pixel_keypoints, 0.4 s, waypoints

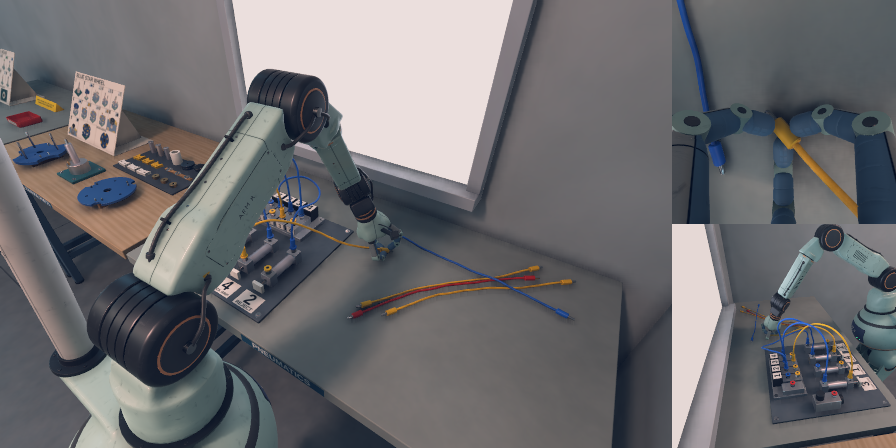R 145 80 1033, 42 69 59, -90 42 15, 14, tips 0 -17 132, 13 7 132, -12 6 132. Base. Camera 693, -1 -80 -60

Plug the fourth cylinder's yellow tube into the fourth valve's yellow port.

R535482479553525482546529480t500505497i493496495m507496495 B500500500
